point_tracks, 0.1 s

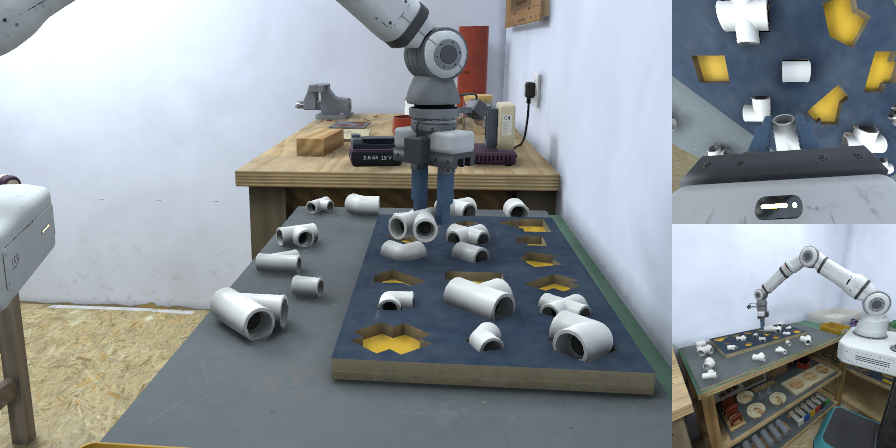R 138 -15 1047, 1 97 24, 67 17 -72, 32. Base. Camera 349, -1 -97 -24
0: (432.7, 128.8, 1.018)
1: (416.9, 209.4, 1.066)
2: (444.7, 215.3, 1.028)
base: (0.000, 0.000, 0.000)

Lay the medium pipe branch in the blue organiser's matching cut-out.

0: (451.3, 130.6, 0.999)
1: (445.7, 214.1, 1.036)
2: (453.1, 217.1, 1.019)
